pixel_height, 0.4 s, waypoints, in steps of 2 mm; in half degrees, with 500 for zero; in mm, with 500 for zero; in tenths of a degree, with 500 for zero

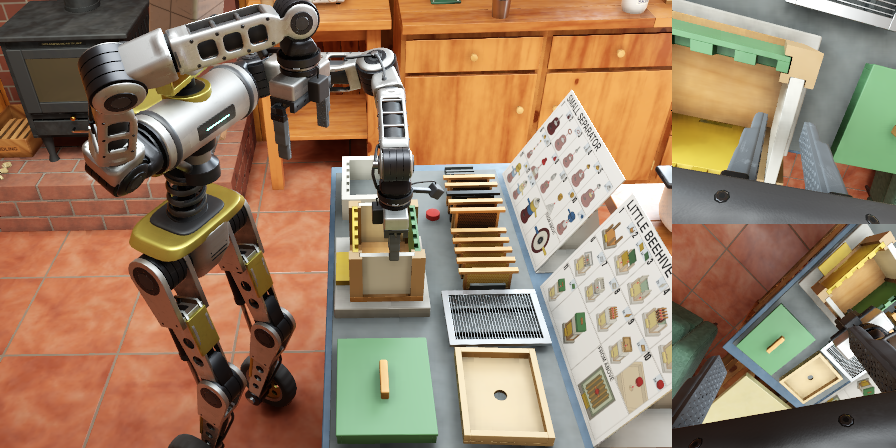R -74 570 984, 0 100 0, 51 0 86, 110. L 89 886 1050, 0 100 0, -1 0 -100, 30. Base. Camera 1877, -2 61 79, 100 4 0

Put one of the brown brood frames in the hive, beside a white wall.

R304134654 L407220511500500500500 B500500500
